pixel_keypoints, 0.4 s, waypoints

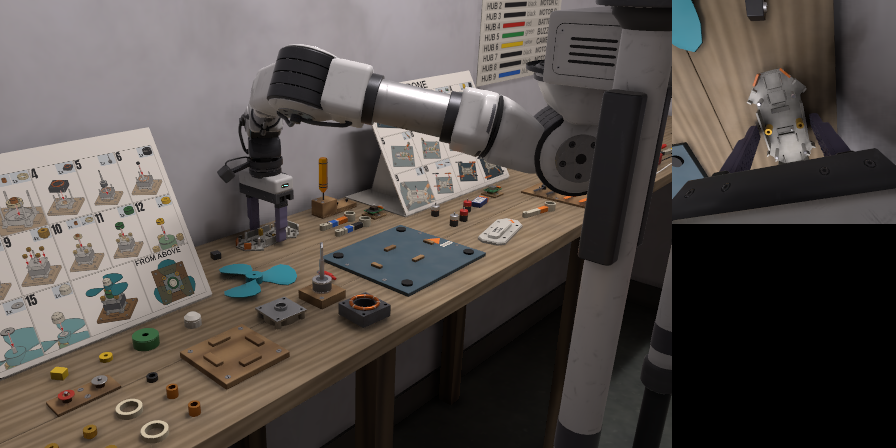R -139 12 1306, 0 93 36, -73 -25 64, 70. Base. Camera 504, 0 -93 -36

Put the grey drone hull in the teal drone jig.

R429423500443514505420501496
